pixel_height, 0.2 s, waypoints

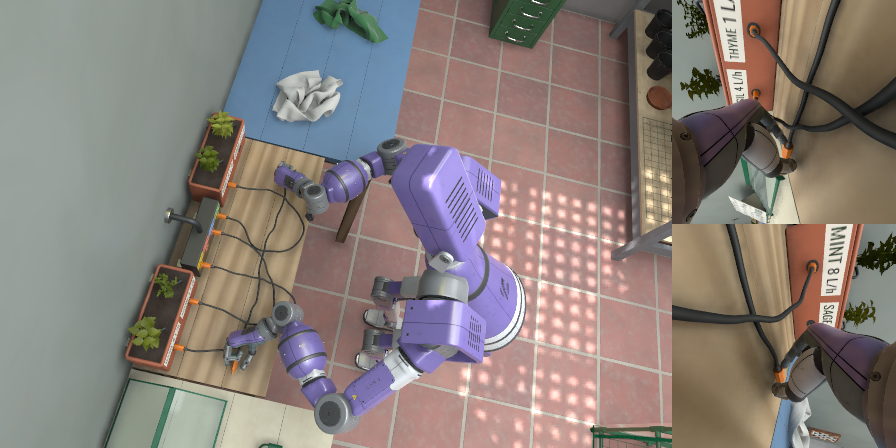R 47 1525 807, 13 64 75, -98 -5 21, 15, tips 15 26 124, 15 68 125, 7 44 74, -10 40 66. L -83 1527 184, -18 64 -75, 98 5 -20, 15, tips 15 -25 125, 15 -68 125, 6 -43 74, -10 -40 66. Base. Camera 1541, 12 92 38, 99 -13 0

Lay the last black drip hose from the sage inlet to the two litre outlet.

R288170015500499500499t501501500i499501500m500500500r500500500 L235363011500500500499t500500500i500500500m500500500r500500500 B500501500
